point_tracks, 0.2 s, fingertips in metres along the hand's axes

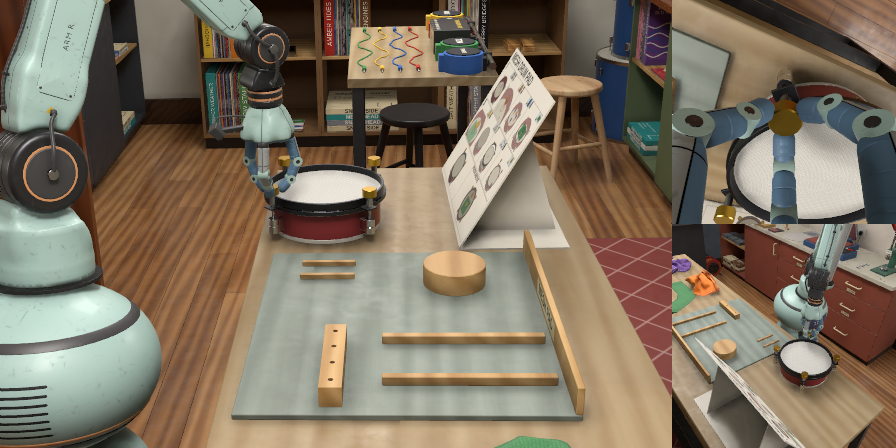R -113 -67 1698, 4 92 38, 15 -39 91, 19, tips 0 -17 146, 16 10 146, -16 9 146. Base. Camera 1538, -3 -92 -38
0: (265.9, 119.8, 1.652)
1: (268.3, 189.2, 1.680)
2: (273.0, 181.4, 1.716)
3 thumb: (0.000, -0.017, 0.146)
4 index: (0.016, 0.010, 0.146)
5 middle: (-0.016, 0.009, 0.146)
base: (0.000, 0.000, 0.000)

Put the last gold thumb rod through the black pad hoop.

0: (265.5, 118.6, 1.651)
1: (268.8, 186.7, 1.685)
2: (271.7, 181.8, 1.708)
3 thumb: (0.000, -0.005, 0.140)
4 index: (0.000, -0.001, 0.137)
5 middle: (0.002, -0.003, 0.135)
